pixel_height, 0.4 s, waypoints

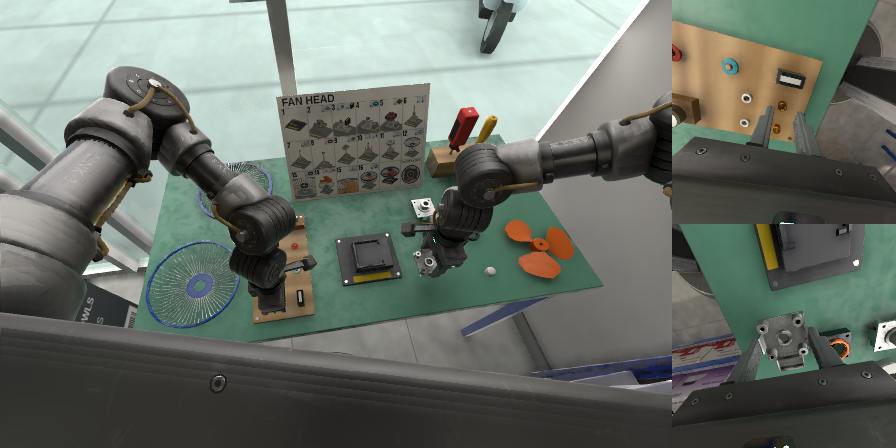R 231 616 283, 0 100 0, -15 0 99, 63. L -132 644 197, 0 100 0, 15 0 -99, 28. Camera 696, 0 85 53, 100 0 0

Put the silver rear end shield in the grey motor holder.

R388248087500500500490 L279297053
